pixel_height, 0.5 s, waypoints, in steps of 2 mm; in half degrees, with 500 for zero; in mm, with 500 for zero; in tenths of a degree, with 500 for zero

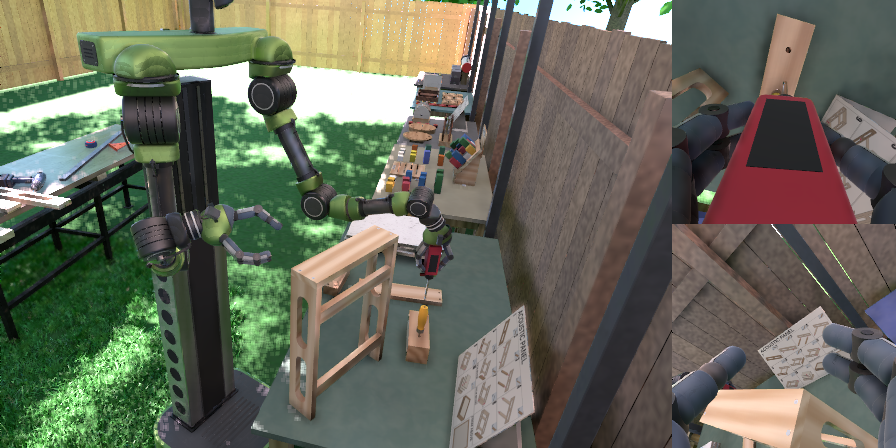R -113 471 821, 97 20 -14, -23 60 -77, 54, tips 0 -36 145, 12 35 146, -12 35 146. L 353 770 1225, -2 100 -2, 100 2 0, 35, tips 0 26 143, 12 -26 146, -12 -26 146. Base. Camera 1867, 3 46 89, 100 -6 0

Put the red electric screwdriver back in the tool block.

R268239698500500500501t500500500i500500500m500500500 L424282505501501499486t500460479i500534486m500534486 B500500500
